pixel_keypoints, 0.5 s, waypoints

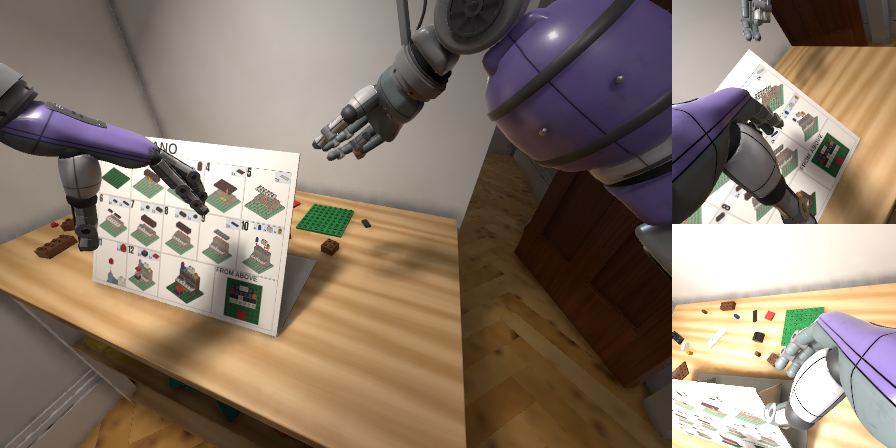R -12 -117 373, -82 51 26, 25 -9 97, 39, tips 15 20 124, 24 74 125, 6 74 125, -10 40 66. L -228 -3 307, 0 82 57, -76 37 -54, 96, tips 15 12 123, 21 -106 124, 4 -106 125, -12 -107 122. Base. Head 4 35. Camera 398, 0 -82 -57

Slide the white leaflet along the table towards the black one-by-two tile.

R509364567437429560455434562t500500500i500500500m500500500r500500500 L261338499 B500500500
